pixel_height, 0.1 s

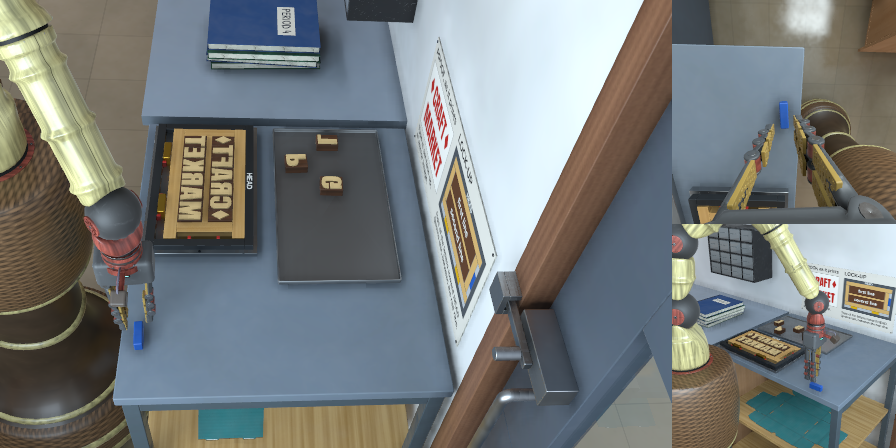R -256 1132 707, 0 100 0, -99 0 -14, 31. Base. Camera 1197, 7 77 64, 100 -9 0

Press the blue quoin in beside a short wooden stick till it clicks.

R135312066500500500500 B500500500
